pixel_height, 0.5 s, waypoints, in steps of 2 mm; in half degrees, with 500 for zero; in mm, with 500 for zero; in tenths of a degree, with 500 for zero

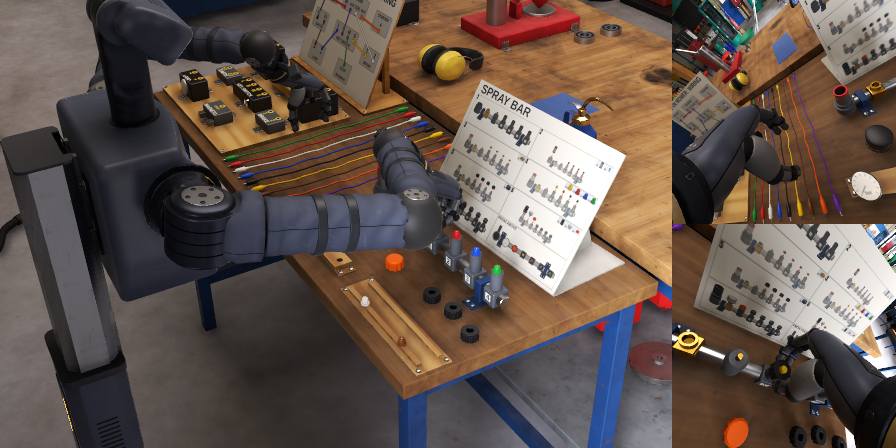R 156 1032 1574, -1 100 1, 95 1 32, 26, tips 14 26 124, 25 66 125, 7 67 125, -10 43 56, -22 42 51. L -103 923 1823, 0 100 0, -80 0 -61, 60, tips 15 -9 124, 24 -84 125, 6 -85 126, -10 -40 66, -21 -39 60. Base. Camera 1985, -3 55 84, 100 5 0

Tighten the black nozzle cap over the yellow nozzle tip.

R437218477499624499485t504514496i498492498m499494498r500500500l500500500 L309119531500500500499t500500500i500500500m500500500r500500500l499500499 B500500500
